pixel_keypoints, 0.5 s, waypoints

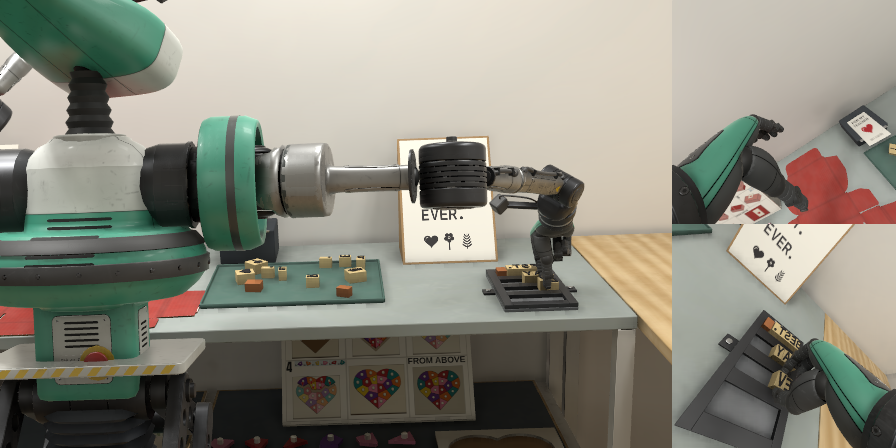R 387 101 1654, 11 97 23, 4 -23 97, 10, tips 15 30 124, 16 66 126, 6 45 62, -10 42 56, -22 41 51. L -400 -279 1771, 4 97 25, -1 25 -97, 96, tips 15 12 123, 21 -106 124, 4 -106 125, -13 -107 122, -28 -104 102. Base. Camera 551, -4 -97 -25

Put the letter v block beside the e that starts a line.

R705486500708582503706577497t501510497i502487497m500500500r500500500l501500500 L293197500 B500500500
